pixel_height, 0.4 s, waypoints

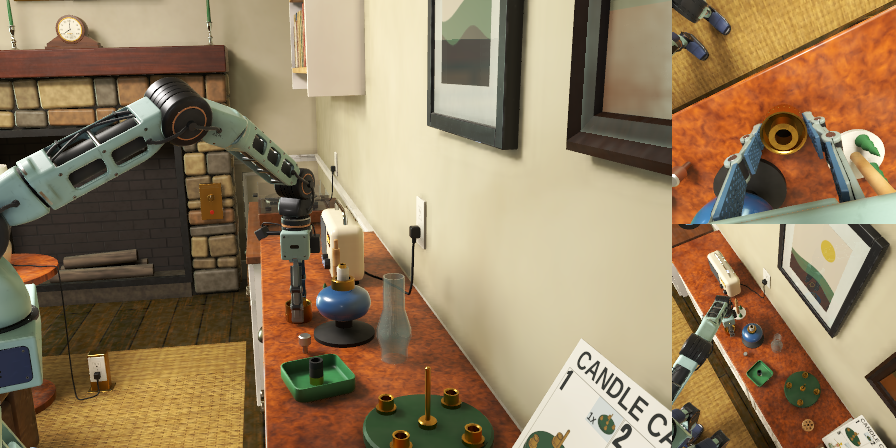R -96 514 1322, -1 100 -1, 4 1 100, 58. Camera 542, -1 24 97, 100 3 0

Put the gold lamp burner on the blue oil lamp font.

R297283082500496500488
